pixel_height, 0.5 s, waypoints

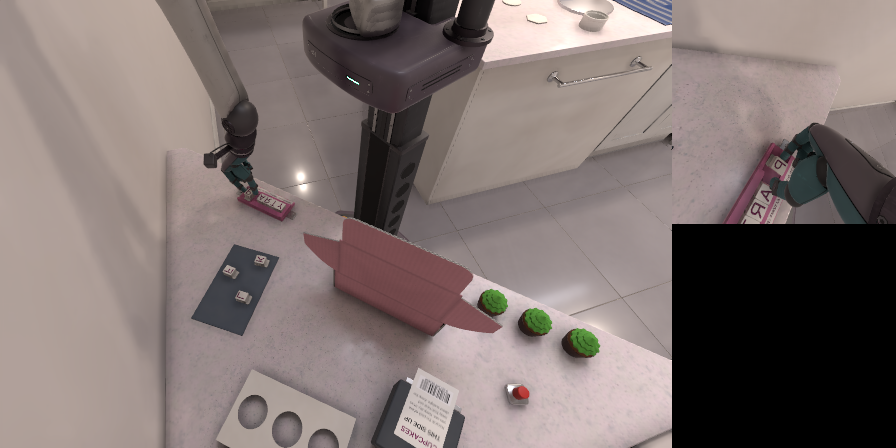R -233 653 560, 32 93 -18, -82 37 44, 16, tips 16 25 124, 15 69 126, 7 43 74, -10 40 66, -21 39 60. Base. Camera 693, 1 82 57, 100 -1 0

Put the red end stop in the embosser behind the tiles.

R255192040500500500501t500499500i500500500m500500500r500500500l500501499 B500500500
